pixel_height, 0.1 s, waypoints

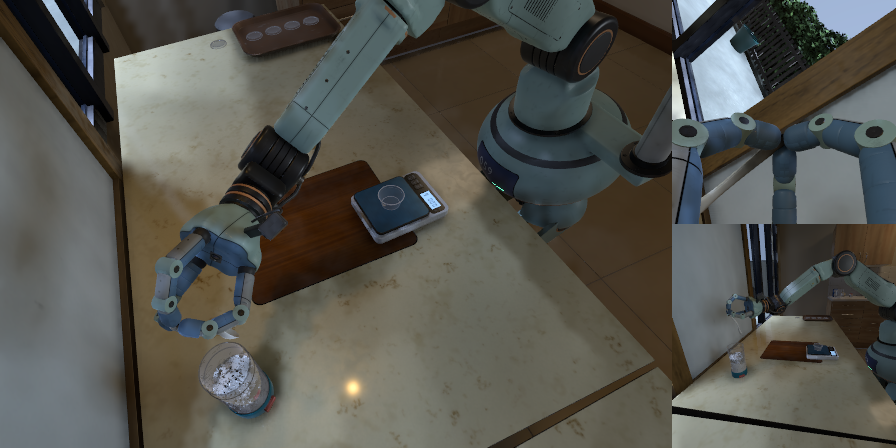R -191 352 145, -31 -2 -95, -86 -42 29, 5, tips 0 -12 132, 8 4 132, -10 6 131. Camera 659, -6 79 60, 100 8 0

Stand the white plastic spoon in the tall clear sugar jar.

R172334293489500508497t500501499i499499499m502499499
